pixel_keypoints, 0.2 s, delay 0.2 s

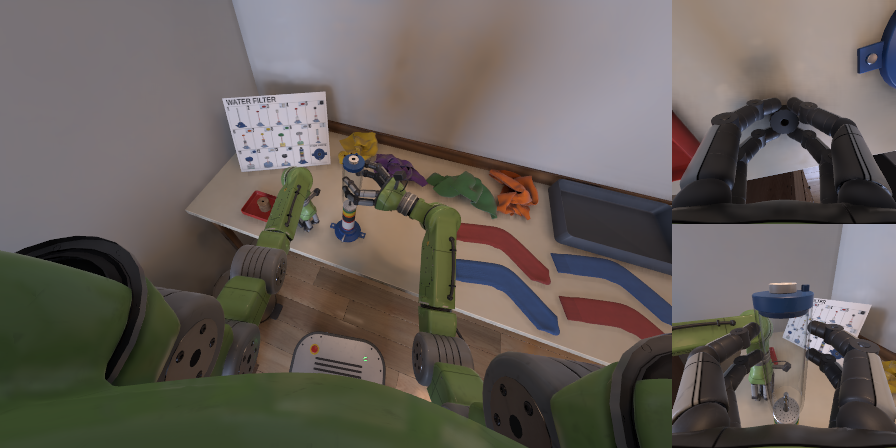R 50 -132 640, -82 -49 30, 57 -70 43, 52, tips 18 -34 146, 18 34 146, -18 34 146, -18 -34 146. L -117 -1 904, 0 53 85, 77 54 -34, 5, tips 19 10 145, 18 -11 145, -18 -11 145, -18 11 145. Base. Camera 786, 0 -52 -85

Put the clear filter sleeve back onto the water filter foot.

R554464526511445529521426519t500510498i500486497m500486497r500514497 L466472500471500502468497498t499494498i500510496m500511495r500488495 B500500500
